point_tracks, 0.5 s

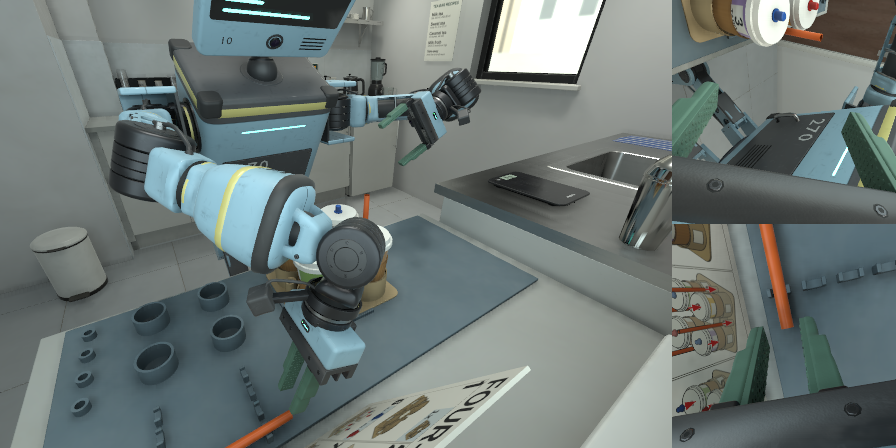R -55 218 390, -36 90 24, -53 -41 74, 25. L 139 -191 710, -77 63 -5, -53 -69 -49, 97. Base. Camera 446, 1 -88 -48
0: (324.8, 314.0, 0.361)
1: (300.5, 405.4, 0.373)
2: (285.5, 376.5, 0.407)
10: (432.0, 111.2, 0.716)
11: (382.4, 121.0, 0.681)
12: (404.0, 161.8, 0.739)
base: (0.000, 0.000, 0.000)

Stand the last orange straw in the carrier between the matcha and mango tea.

0: (313.5, 338.6, 0.371)
1: (291.0, 427.0, 0.383)
2: (277.1, 397.2, 0.417)
10: (431.8, 111.3, 0.716)
11: (382.2, 121.2, 0.682)
12: (403.8, 161.8, 0.739)
